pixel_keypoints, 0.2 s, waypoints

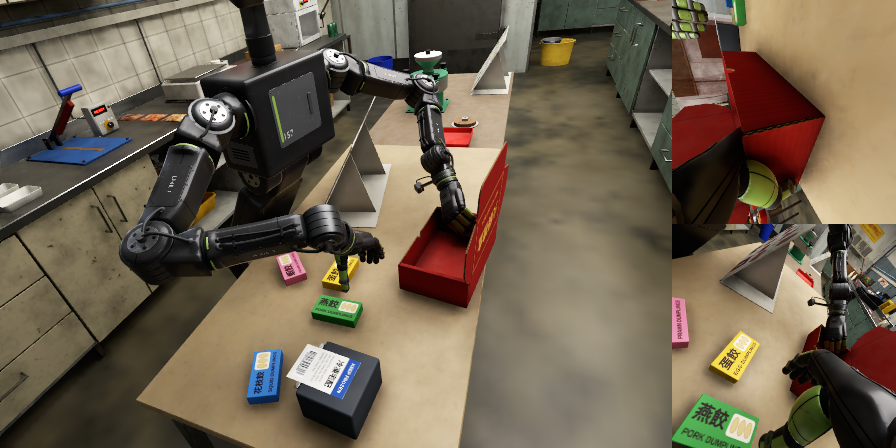R 44 105 854, 15 82 55, 47 -55 69, 83, tips 15 -2 124, 21 96 125, 4 96 125, -13 96 122, -28 97 106. L 373 17 1041, 77 63 7, 47 -65 59, 8, tips 15 -35 125, 21 -57 125, 4 -59 125, -13 -54 122, -28 -56 109. Base. Camera 1455, -14 -82 -56

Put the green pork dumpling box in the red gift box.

R489518495489606496506562495t500500500i500500500m500500500r500499500l500499501 L602469505637506501635513505t500495499i500502500m500500500r500500500l500500500 B500500500
